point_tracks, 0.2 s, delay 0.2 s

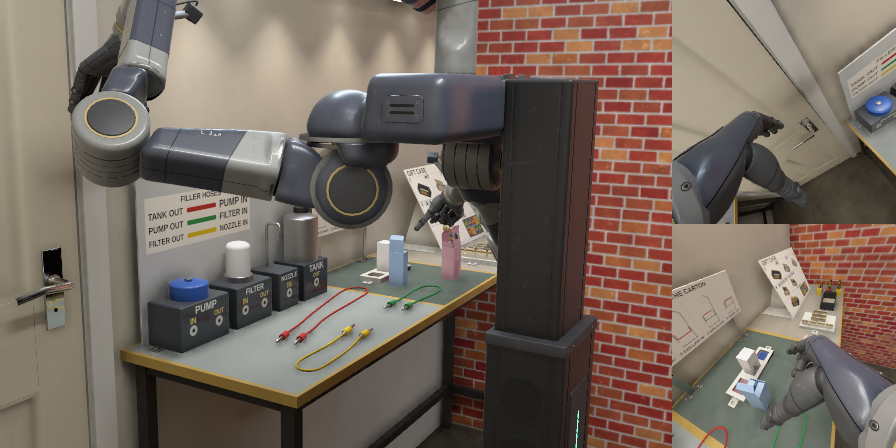R 238 -1 1985, -58 70 42, 45 -15 88, 71, tips 15 -12 123, 16 106 124, 6 43 80, -10 40 66, -21 39 60. L -348 -166 1198, -1 98 18, 84 10 -54, 96, tips 15 12 123, 21 -106 124, 4 -106 125, -13 -107 122, -28 -104 102. Base. Camera 534, 1 -98 -18
0: (454.3, 190.1, 1.935)
1: (418.9, 225.2, 1.945)
2: (430.8, 219.9, 2.025)
3: (0.015, -0.012, 0.123)
4: (0.016, 0.106, 0.124)
5: (0.006, 0.043, 0.080)
6: (-0.010, 0.040, 0.066)
7: (-0.021, 0.039, 0.060)
10: (114.0, 42.2, 1.177)
11: (143.0, 120.4, 1.167)
12: (93.5, 118.3, 1.229)
13: (0.015, 0.012, 0.123)
14: (0.021, -0.106, 0.124)
15: (0.004, -0.106, 0.125)
16: (-0.013, -0.107, 0.122)
17: (-0.028, -0.104, 0.102)
base: (0.000, 0.000, 0.000)

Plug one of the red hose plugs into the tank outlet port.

0: (451.6, 191.7, 1.925)
1: (417.1, 226.6, 1.942)
2: (427.2, 222.1, 2.009)
3: (0.015, 0.002, 0.125)
4: (0.015, 0.096, 0.126)
5: (0.006, 0.043, 0.075)
6: (-0.010, 0.040, 0.065)
7: (-0.021, 0.039, 0.059)
10: (114.1, 42.2, 1.177)
11: (143.1, 120.4, 1.167)
12: (93.5, 118.3, 1.229)
